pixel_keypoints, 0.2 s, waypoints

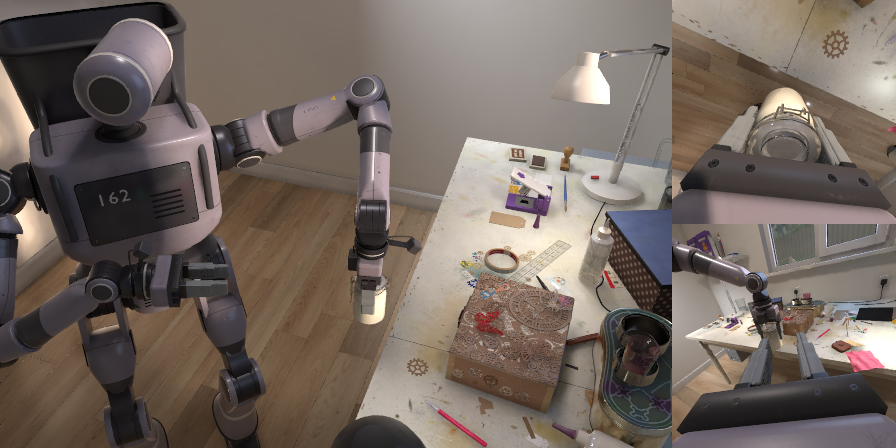R -214 104 1096, 99 -1 13, 11 59 -80, 36. L 72 155 1265, 0 81 58, -13 58 -80, 72. Camera 995, 0 -81 -59

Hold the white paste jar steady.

R325615525390597525389627526 L518545480516631484518592479
